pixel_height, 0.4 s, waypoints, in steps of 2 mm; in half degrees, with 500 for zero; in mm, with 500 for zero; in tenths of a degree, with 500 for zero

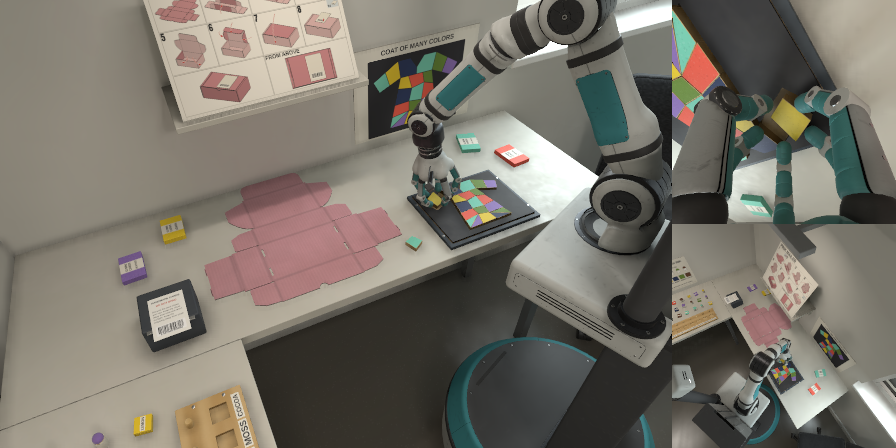R 231 850 1009, 20 98 2, -40 6 92, 47, tips 0 -31 147, 30 -10 147, 19 26 147, -18 25 147, -30 -10 146. Base. Camera 1688, -4 68 73, 100 6 0

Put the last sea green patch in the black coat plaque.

R443191419501500497499t500500500i500500500m500500500r500500500l500500500 B500500500
